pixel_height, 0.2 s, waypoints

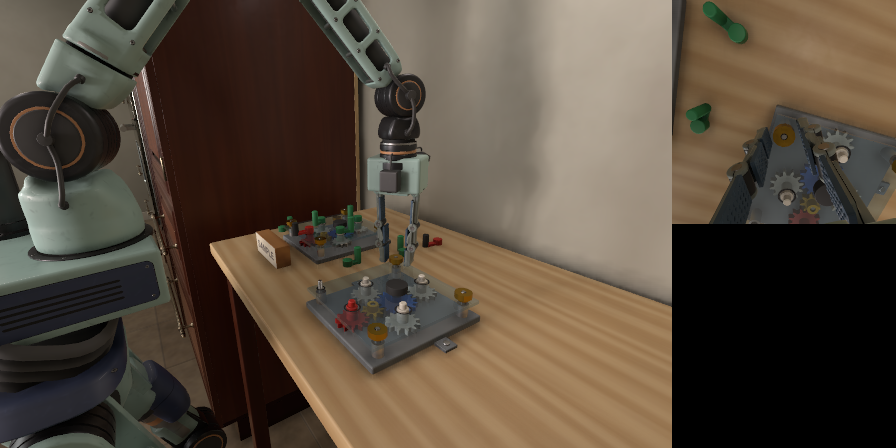R 105 268 609, 0 100 0, 88 0 -47, 35. Base. Camera 332, -1 32 95, 100 4 0

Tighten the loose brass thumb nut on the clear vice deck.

R395251064500474500481 B500500500
